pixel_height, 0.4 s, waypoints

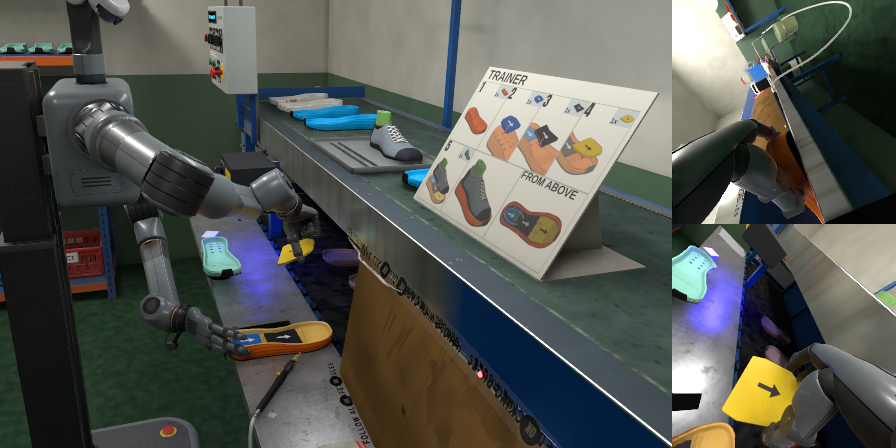R -62 533 1337, 26 96 3, 28 -10 96, 41, tips 16 4 123, 26 78 124, 6 45 63, -14 43 57. L -206 719 1239, 95 17 25, -27 11 96, 93, tips 22 -16 123, 29 -104 123, 6 -147 107, -21 -140 102. Base. Camera 751, 1 33 94, 100 -2 0

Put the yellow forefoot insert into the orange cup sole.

R318303090496447488485t503522499i498484498m500500500r500500500 L242336032500500500485t504468493i497527504m500500500r500500501 B500500500
